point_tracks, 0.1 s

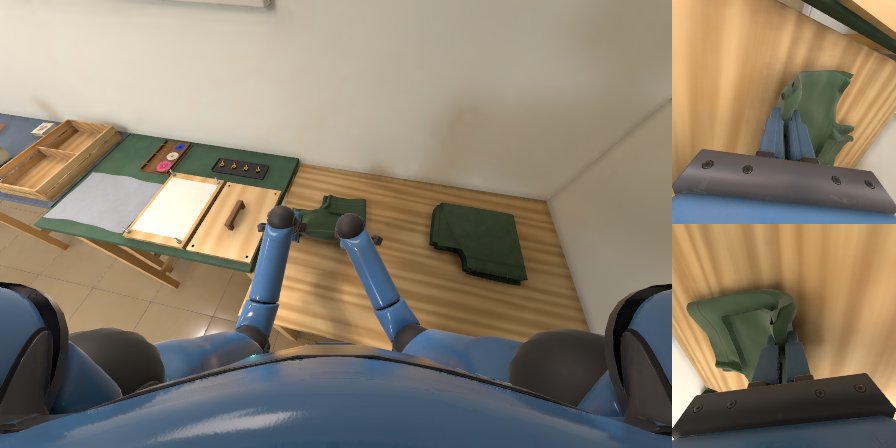R 47 50 846, 4 19 98, -11 98 -18, 12. L -137 29 859, 4 19 98, 11 -98 18, 10. Base. Head 0 57. Camera 1624, 0 -54 -84
0: (348.5, 231.8, 0.728)
1: (348.4, 232.5, 0.849)
2: (347.5, 241.2, 0.843)
10: (289.8, 224.9, 0.742)
11: (298.0, 226.8, 0.862)
12: (296.9, 234.9, 0.857)
base: (0.000, 0.000, 0.000)
head: (0.002, 1.001)

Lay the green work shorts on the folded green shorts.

0: (348.4, 231.5, 0.728)
1: (348.3, 233.0, 0.848)
2: (347.6, 240.3, 0.843)
10: (289.8, 224.8, 0.741)
11: (297.9, 227.2, 0.861)
12: (296.9, 234.2, 0.856)
